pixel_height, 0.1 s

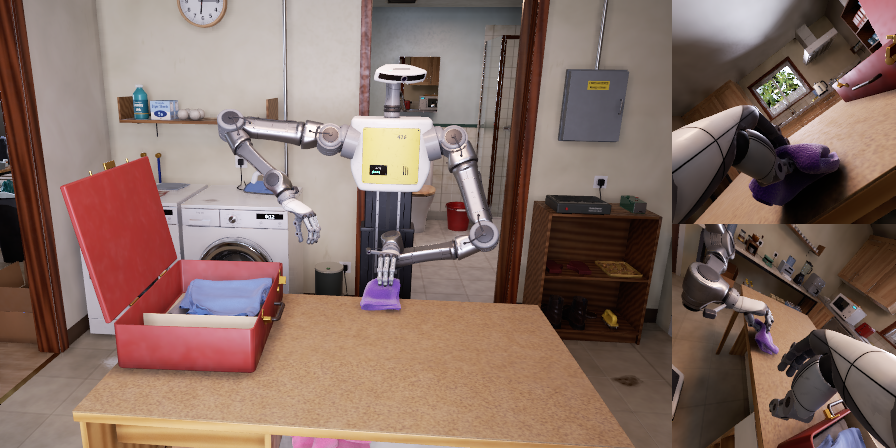R -93 541 1768, 11 99 -8, 76 -14 -64, 44, tips 14 21 134, 25 81 135, 6 81 135, -11 82 132. L 166 661 1660, -11 74 -67, 12 68 73, 4, tips 17 -41 134, 25 -61 136, 7 -60 135, -11 -55 130. Base. Camera 729, 0 27 96, 100 -1 0

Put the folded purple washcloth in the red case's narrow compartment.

R307238188500500500501t500500500i500500500r500500500 L382279084506501499496t506459477i496526487m499514493r500503498 B500500500
